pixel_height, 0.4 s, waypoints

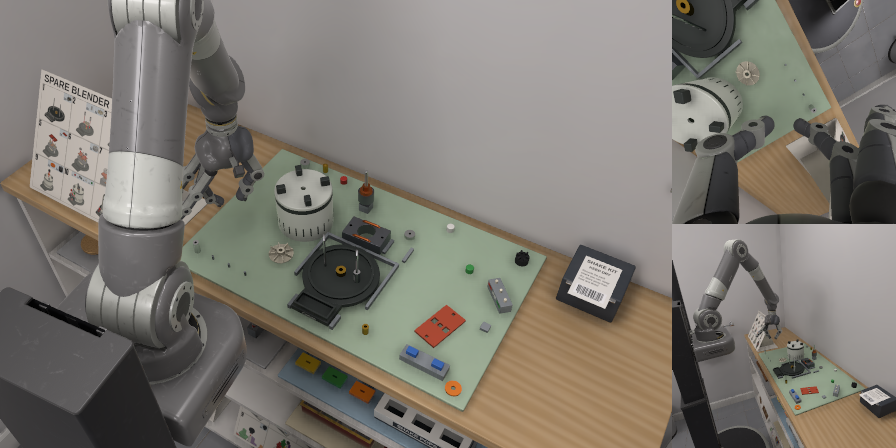R -243 1011 1035, -5 100 -2, -93 -5 -36, 25, tips 0 -25 176, 30 116 165, 0 23 178, -30 117 163. Base. Camera 1197, -2 73 68, 100 2 0

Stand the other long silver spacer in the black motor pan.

R191226089501495500501t500499500i500507495m500500500r500508493
